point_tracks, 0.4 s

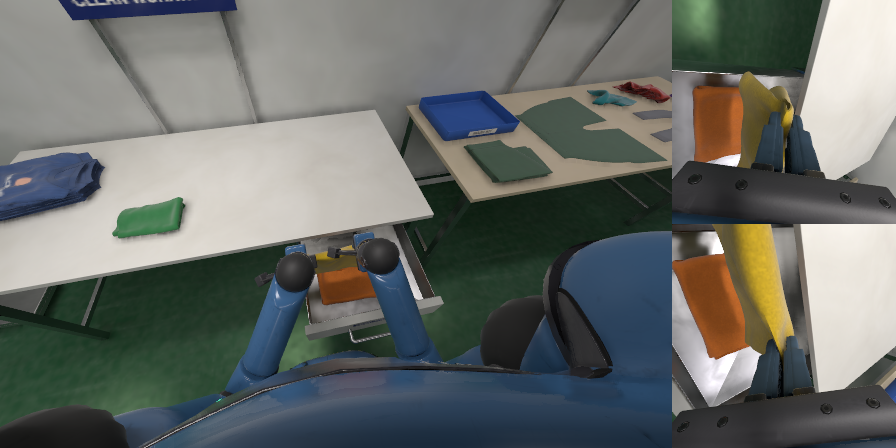R 66 76 709, -11 4 99, -17 -98 2, 8. L -105 105 688, -11 4 99, -17 -98 2, 10. Base. Head -12 55. Camera 1596, 0 -57 -82
0: (366.8, 251.2, 0.590)
1: (357.8, 252.9, 0.708)
2: (356.1, 243.6, 0.709)
10: (297.0, 264.4, 0.569)
11: (298.1, 254.0, 0.688)
12: (299.9, 264.1, 0.687)
base: (0.000, 0.000, 0.000)
head: (-0.211, 0.961)

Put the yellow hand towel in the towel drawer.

0: (366.3, 251.3, 0.589)
1: (357.4, 252.6, 0.708)
2: (355.8, 243.8, 0.709)
10: (296.5, 264.6, 0.568)
11: (297.8, 254.7, 0.688)
12: (299.3, 263.5, 0.687)
base: (-0.015, -0.058, 0.001)
